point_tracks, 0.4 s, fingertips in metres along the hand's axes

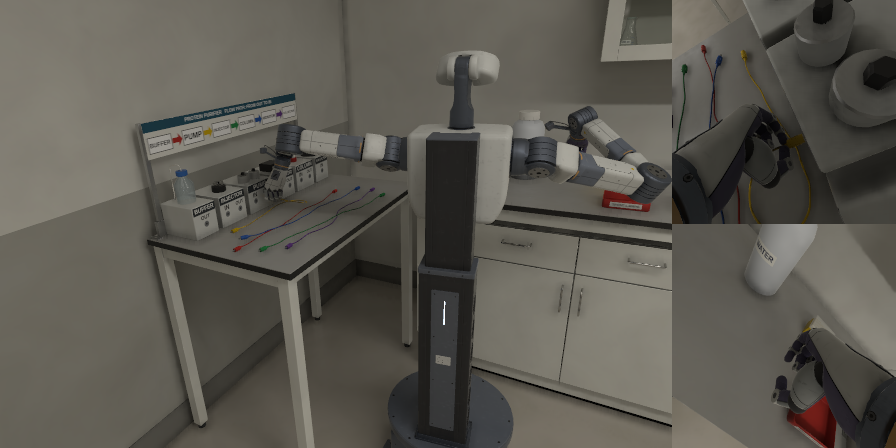R 884 -219 1722, 6 93 37, 37 -36 86, 13, tips 17 27 106, 17 67 108, 6 43 74, -10 40 66, -22 39 60. L -261 -105 1916, 1 73 68, 44 -62 65, 0, tips 17 -37 106, 20 -53 108, 6 -43 66, -9 -40 59, -21 -40 53. Base. Camera 1546, -6 -93 -37
0: (571.6, 133.9, 1.678)
1: (567.8, 166.6, 1.708)
2: (567.2, 164.4, 1.736)
3 thumb: (0.017, 0.027, 0.106)
4 index: (0.017, 0.067, 0.108)
5 middle: (0.006, 0.043, 0.074)
6 ring: (-0.010, 0.040, 0.066)
7 little: (-0.022, 0.039, 0.060)
10: (270.1, 175.3, 1.835)
11: (274.6, 196.7, 1.923)
12: (272.1, 199.4, 1.910)
13 thumb: (0.017, -0.037, 0.106)
14 index: (0.020, -0.053, 0.108)
15 middle: (0.006, -0.043, 0.066)
16 ring: (-0.009, -0.040, 0.059)
17 little: (-0.021, -0.040, 0.053)
base: (0.000, 0.000, 0.000)

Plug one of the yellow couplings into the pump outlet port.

0: (571.0, 133.8, 1.680)
1: (567.3, 166.5, 1.709)
2: (566.7, 164.3, 1.737)
4 index: (0.017, 0.067, 0.107)
7 little: (-0.021, 0.039, 0.060)
10: (268.1, 174.8, 1.845)
11: (272.0, 196.5, 1.932)
12: (269.9, 199.2, 1.918)
13 thumb: (0.019, -0.045, 0.102)
14 index: (0.021, -0.044, 0.103)
15 middle: (0.006, -0.044, 0.067)
16 ring: (-0.010, -0.041, 0.059)
17 little: (-0.021, -0.041, 0.054)
base: (0.000, 0.000, -0.001)
